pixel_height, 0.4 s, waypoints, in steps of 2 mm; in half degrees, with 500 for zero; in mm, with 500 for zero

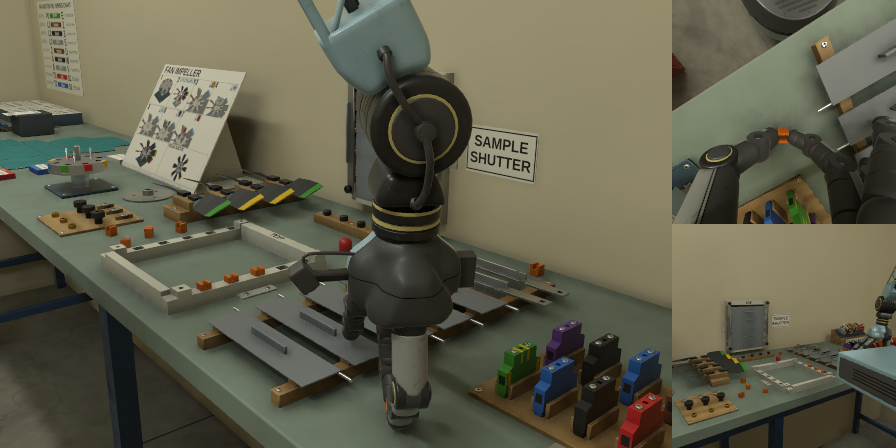R 58 349 577, -1 99 11, -10 -11 99, 8, tips 0 -18 175, 30 116 165, 0 14 177, -30 116 164. Camera 1225, 0 29 96, 100 0 0

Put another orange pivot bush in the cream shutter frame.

R396391440500500500492t500511496i500491506m500485494r500491506
